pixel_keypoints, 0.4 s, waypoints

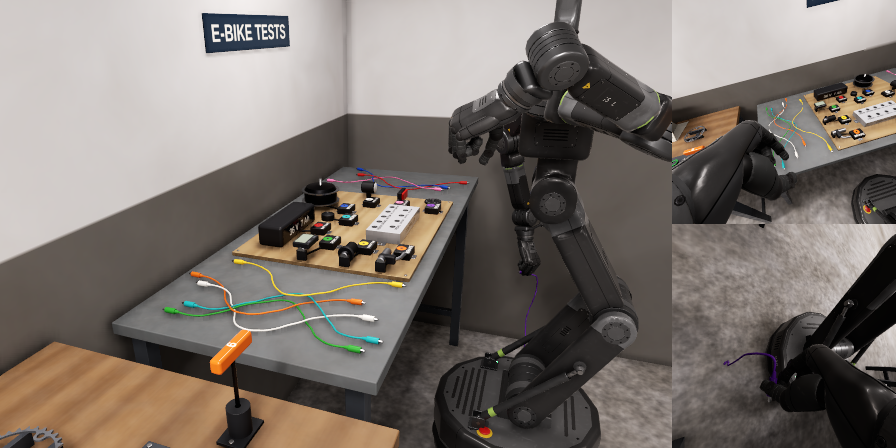R 719 189 1993, -25 77 58, 42 63 -66, 0, tips 41 40 122, 21 50 122, 6 44 73, -10 40 65, -21 39 59. L 236 -116 890, 14 70 70, 96 8 -27, 10, tips 15 -29 125, 15 -64 126, 6 -44 74, -10 -40 66, -21 -39 60. Base. Camera 1421, -2 -94 -35

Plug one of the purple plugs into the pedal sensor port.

R698537500t491506499i500496498m500500500r500500499l500500500 L638309500645400499624398501t500500500i499500500m500500500l501500500 B500500500
